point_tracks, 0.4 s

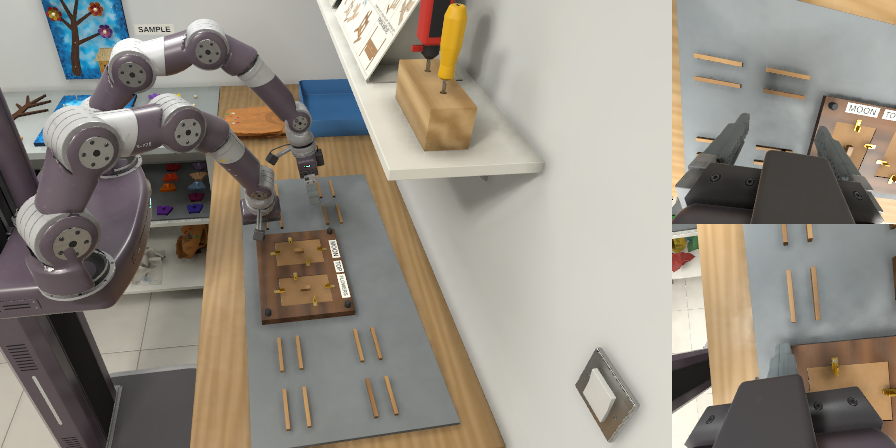R -199 11 1340, -12 47 88, 97 -13 20, 0. L -66 -96 1397, 14 76 63, 17 61 -77, 94. Base. Camera 1709, 3 -78 -62
0: (259.4, 204.4, 1.235)
1: (256.2, 227.5, 1.338)
2: (263.8, 226.5, 1.342)
10: (303.3, 151.6, 1.320)
11: (313.9, 200.4, 1.353)
12: (308.5, 177.2, 1.441)
base: (0.000, 0.000, 0.000)

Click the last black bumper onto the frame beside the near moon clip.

0: (259.0, 209.1, 1.245)
1: (255.8, 231.7, 1.348)
2: (263.4, 230.7, 1.352)
10: (303.2, 151.6, 1.319)
11: (313.8, 200.4, 1.352)
12: (308.4, 177.3, 1.440)
